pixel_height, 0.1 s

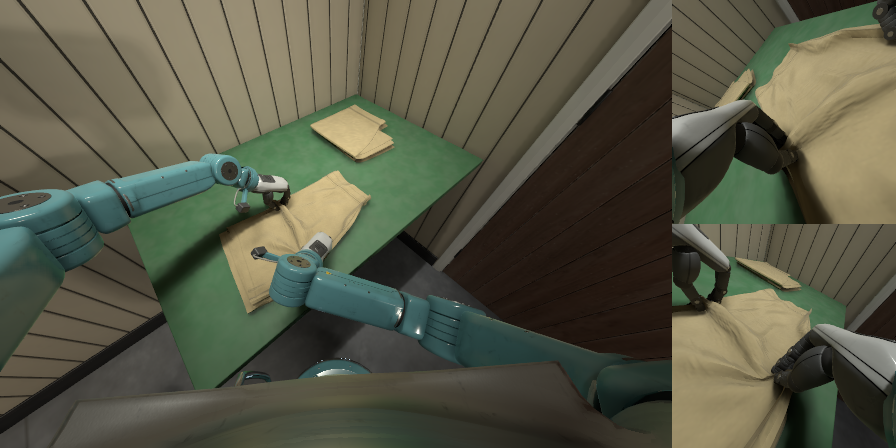R -64 532 285, -24 94 26, 63 -6 78, 0, tips 12 42 124, 21 50 125, 4 64 123. L -173 533 452, -3 100 5, -80 0 -60, 2, tips 16 -36 123, 18 -54 124, 4 -52 124. Base. Head -4 54. Camera 551, 0 81 58, 100 0 0

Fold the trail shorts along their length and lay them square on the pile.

R311252019499500499499t508531484i497477488m500496499 L279204018500500500498t502471487i502519491m500510495 B500500500
